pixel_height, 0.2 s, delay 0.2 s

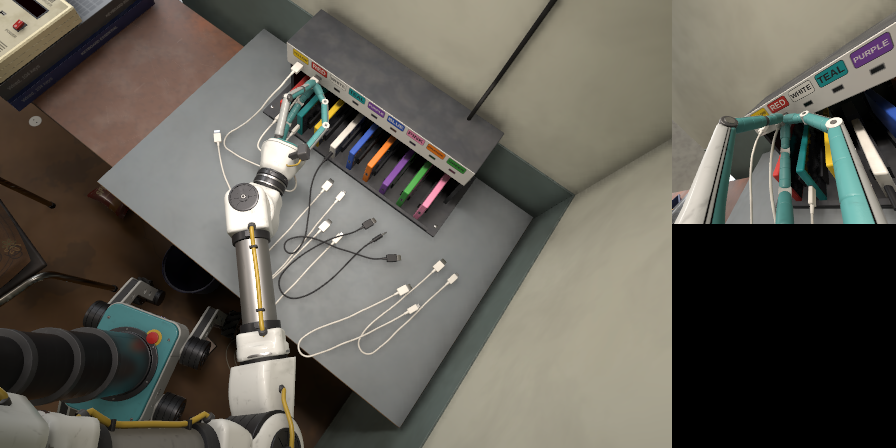R 13 694 507, 34 -2 94, 41 90 -13, 1, tips 0 -7 198, 3 2 197, -7 7 199. Base. Camera 841, 8 95 31, 100 -8 0

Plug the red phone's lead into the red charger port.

R315084148500498500508t500513495i486491493m517488492
